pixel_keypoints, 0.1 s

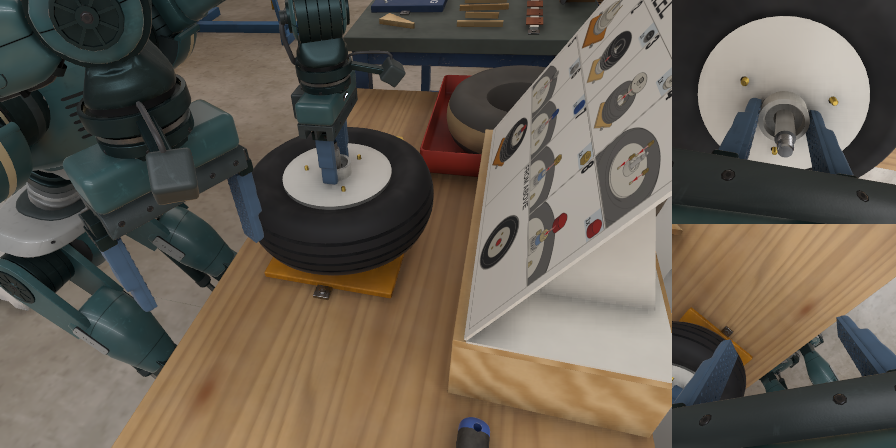R -116 29 405, 11 75 65, -73 50 -46, 97. L 0 -85 676, 10 75 65, -30 64 -70, 44. Base. Camera 529, -10 -75 -65

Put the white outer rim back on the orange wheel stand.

R314367500 L489292500490435490507387509 B500500500
